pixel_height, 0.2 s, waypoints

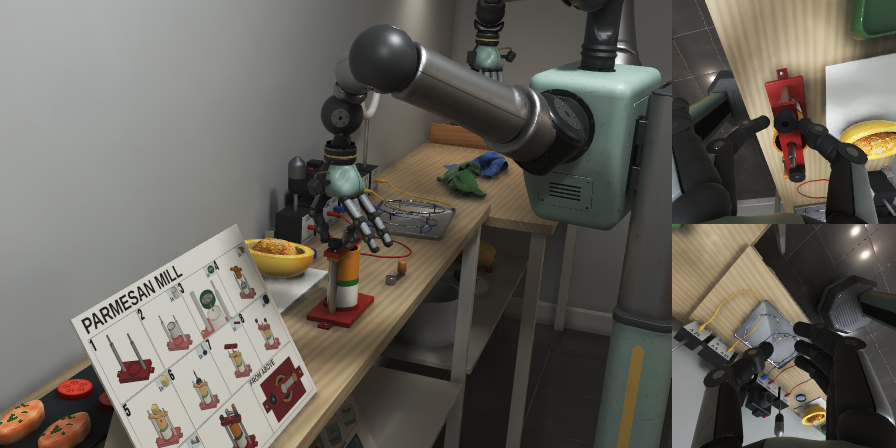R 394 376 2285, -1 100 0, 56 0 -83, 24, tips 0 -22 144, 23 20 146, 0 20 146, -23 19 146. L 26 528 1576, 1 100 -1, -81 1 59, 32, tips 0 26 145, 23 -101 131, 0 -24 146, -23 -100 131. Base. Camera 697, 1 30 95, 100 -5 0

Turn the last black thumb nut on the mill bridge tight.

R480101321500500500501t500500500i500499500m500500500r500499500 L336237169500443501500t500500500i500499499m500500500r500498498 B500500500
